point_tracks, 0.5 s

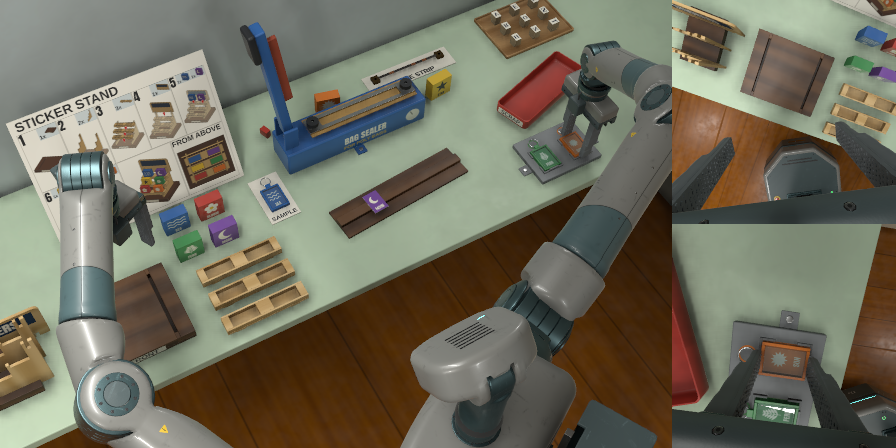R 538 -187 2110, 1 55 84, 47 74 -49, 57. L -367 73 1608, 1 56 83, 55 -70 46, 128. Base. Camera 1692, -1 -55 -83
0: (586.7, 104.4, 2.010)
1: (565.0, 127.6, 2.129)
2: (585.6, 151.5, 2.091)
10: (105.0, 227.2, 1.508)
11: (147.8, 235.5, 1.642)
12: (90.9, 297.8, 1.574)
base: (0.000, 0.000, 0.000)

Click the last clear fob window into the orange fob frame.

0: (587.1, 101.7, 2.003)
1: (565.4, 125.2, 2.122)
2: (586.0, 149.2, 2.085)
10: (104.9, 227.2, 1.508)
11: (147.8, 235.5, 1.642)
12: (90.9, 297.8, 1.574)
